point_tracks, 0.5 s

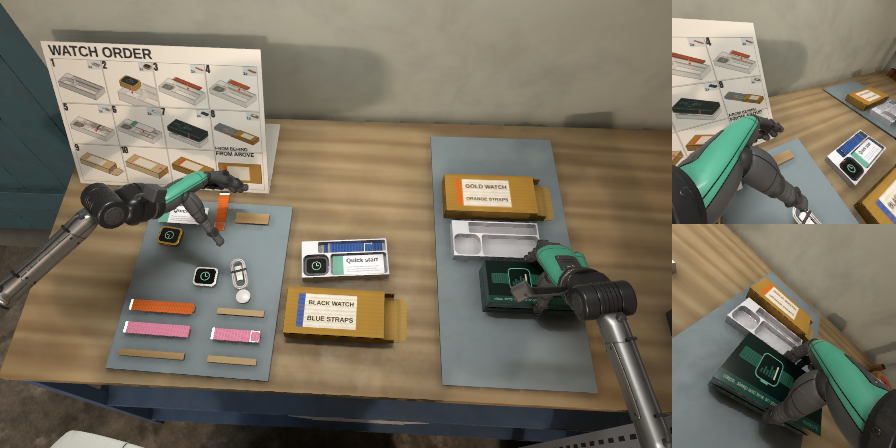R 365 108 898, 3 48 87, 5 -87 48, 85, tips 15 -1 126, 21 98 126, 4 99 125, -12 98 121, -27 96 106. L -197 -21 912, 64 51 58, -27 85 -45, 96, tips 15 12 123, 21 -106 124, 4 -106 126, -13 -107 122, -28 -104 102. Base. Camera 907, -2 -47 -88
0: (558.4, 253.9, 0.793)
1: (538.4, 309.4, 0.872)
2: (530.2, 256.1, 0.923)
3: (0.015, -0.001, 0.126)
4: (0.021, 0.098, 0.126)
5: (0.004, 0.099, 0.125)
6: (-0.012, 0.098, 0.121)
7: (-0.027, 0.096, 0.106)
10: (175.8, 175.3, 0.842)
11: (217.5, 238.4, 0.886)
12: (240.1, 186.0, 0.938)
13: (0.015, 0.012, 0.123)
14: (0.021, -0.106, 0.124)
15: (0.004, -0.106, 0.126)
16: (-0.013, -0.107, 0.122)
17: (-0.028, -0.104, 0.102)
base: (0.000, 0.000, 0.000)

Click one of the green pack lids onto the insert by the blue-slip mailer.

0: (540.5, 235.7, 0.761)
1: (522.3, 291.3, 0.843)
2: (515.3, 246.5, 0.887)
3: (0.016, 0.006, 0.126)
4: (0.021, 0.095, 0.127)
5: (0.004, 0.097, 0.125)
6: (-0.012, 0.096, 0.121)
7: (-0.028, 0.098, 0.106)
10: (175.8, 175.2, 0.842)
11: (217.5, 238.4, 0.886)
12: (240.1, 186.0, 0.938)
13: (0.015, 0.012, 0.122)
14: (0.021, -0.106, 0.125)
